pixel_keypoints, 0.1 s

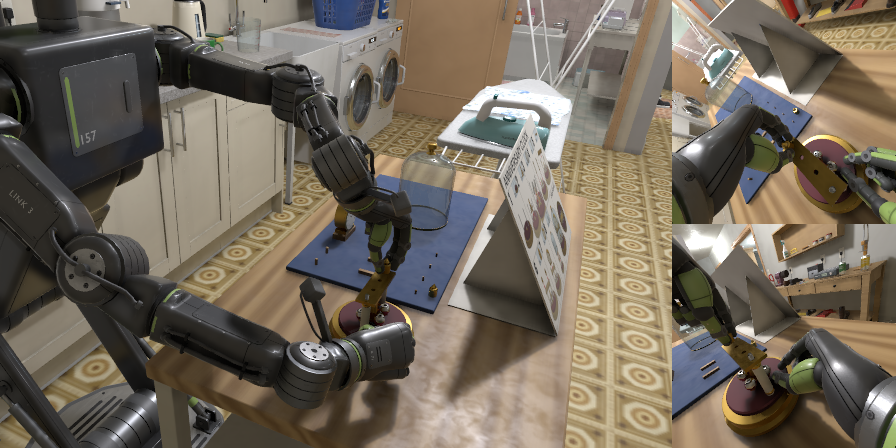R 77 171 861, 7 8 99, 99 -14 -6, 0, tips 18 38 125, 16 57 126, 6 44 75, -10 40 66, -21 39 59. L 80 66 902, -6 88 47, -73 28 -62, 9, tips 16 -36 124, 23 -61 125, 6 -59 125, -10 -40 64, -21 -39 58. Base. Camera 596, 6 -88 -47

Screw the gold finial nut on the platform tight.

R546684509535670508555667507t481488500i500500500m500500500r500501500l500500500 L556460500542559506553557494t501495499i500503499m500503499r500500497l501500498 B500500500
